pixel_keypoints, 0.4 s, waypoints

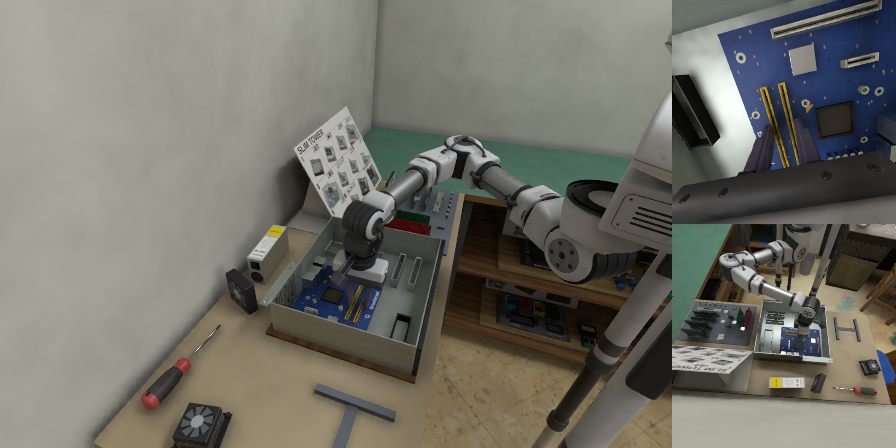R 51 177 819, -1 83 56, -93 -20 29, 27. Base. Camera 623, 0 -83 -56

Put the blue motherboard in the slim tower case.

R523553500534618497508608503 B500500500
